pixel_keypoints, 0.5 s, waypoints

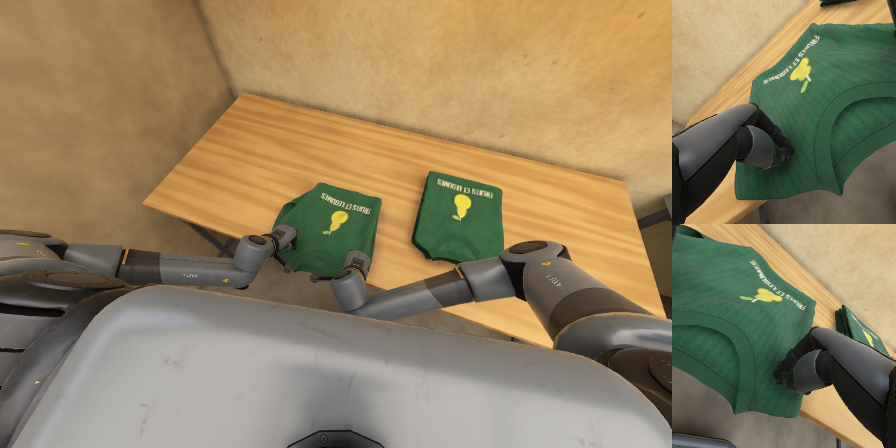R 50 147 726, -1 48 88, 37 -82 44, 0, tips 15 45 123, 24 50 125, 6 48 125, -13 48 121. L -152 78 765, -1 46 89, -37 82 -43, 0, tips 15 -45 123, 24 -49 125, 6 -50 125, -13 -48 121. Base. Head 9 62. Camera 733, 0 -47 -88

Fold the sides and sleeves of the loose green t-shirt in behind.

R515556490511578491513570491t508538477i498474486m500487492r499501500 L445518492451544492453536493t509462477i498525487m500513493r500500500 B500500500
